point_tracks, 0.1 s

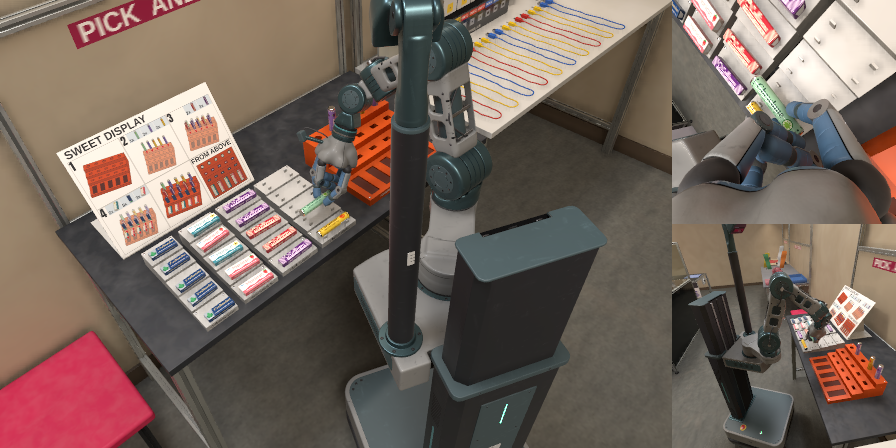R -33 -75 1403, -30 86 41, 67 -12 74, 0, tips 0 23 126, 17 0 161, 0 -18 94, -17 0 161. Base. Camera 1875, -6 -70 -71
0: (336.6, 151.4, 1.354)
1: (319.7, 194.3, 1.396)
2: (325.0, 193.7, 1.410)
3: (0.000, 0.023, 0.126)
4: (0.017, 0.000, 0.161)
5: (0.000, -0.018, 0.094)
6: (-0.017, 0.000, 0.161)
base: (0.000, 0.000, 0.000)

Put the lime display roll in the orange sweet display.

0: (336.6, 150.9, 1.352)
1: (319.7, 194.0, 1.394)
2: (325.1, 193.4, 1.409)
3: (0.000, 0.029, 0.120)
4: (0.000, 0.000, 0.152)
5: (0.000, -0.023, 0.095)
6: (0.001, 0.000, 0.152)
